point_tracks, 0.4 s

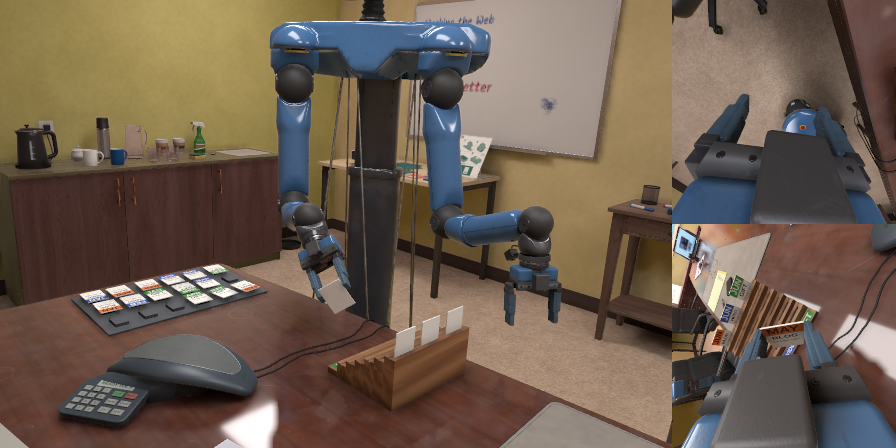R -7 145 1200, 28 72 -63, -86 49 17, 53. L 453 217 1248, 1 99 16, -99 3 -10, 94. Base. Camera 598, 3 -97 -25
0: (317.7, 247.8, 1.275)
1: (345.9, 280.5, 1.193)
2: (317.9, 295.8, 1.206)
10: (532.8, 266.4, 1.228)
11: (506.7, 318.0, 1.242)
12: (553.9, 315.6, 1.254)
base: (0.000, 0.000, 0.000)

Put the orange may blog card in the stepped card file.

0: (361.8, 249.1, 1.244)
1: (400.3, 283.3, 1.182)
2: (372.8, 293.1, 1.160)
